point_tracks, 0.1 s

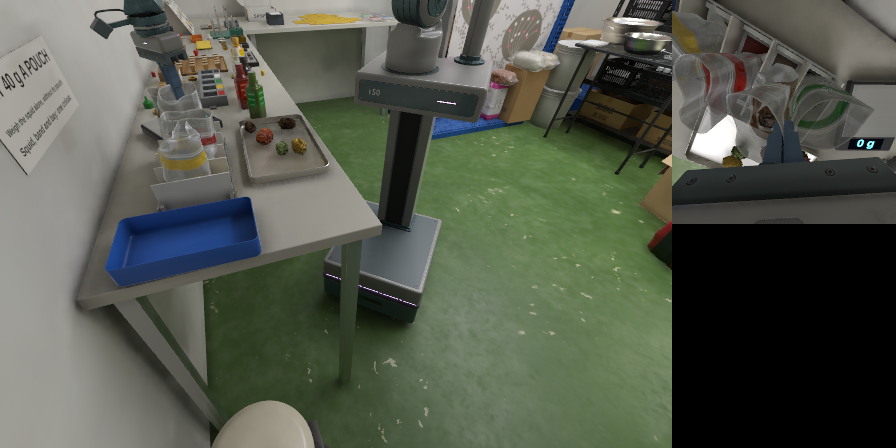R -358 -295 691, 4 71 70, -80 -39 44, 1. Base. Camera 1236, 0 -75 -66
0: (152.6, 31.5, 0.607)
1: (179.5, 93.5, 0.687)
2: (174.3, 91.6, 0.696)
base: (0.000, 0.000, 0.000)

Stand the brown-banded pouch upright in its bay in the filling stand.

0: (155.9, 32.4, 0.612)
1: (182.7, 93.9, 0.691)
2: (176.8, 91.8, 0.702)
